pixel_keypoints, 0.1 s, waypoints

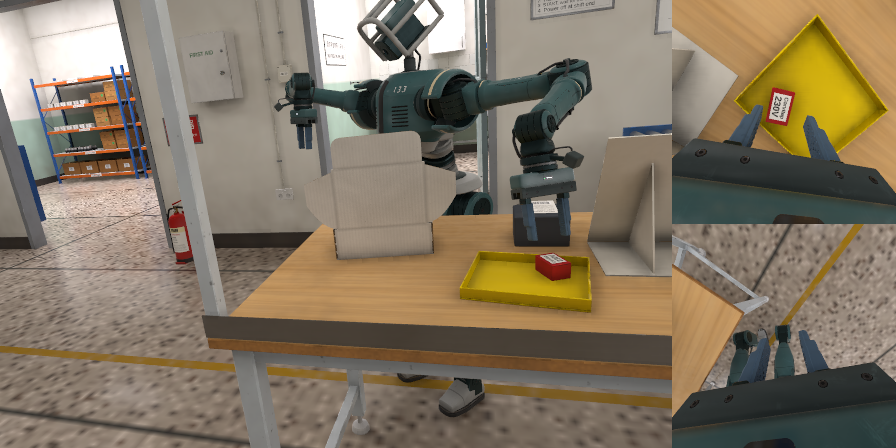R -106 -270 1597, 4 97 23, -53 -17 83, 41. L 422 16 920, 15 99 3, -98 15 -9, 58. Base. Camera 414, -11 -95 -28

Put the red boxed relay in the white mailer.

R466328500 L704456513694549513729540513 B500500500
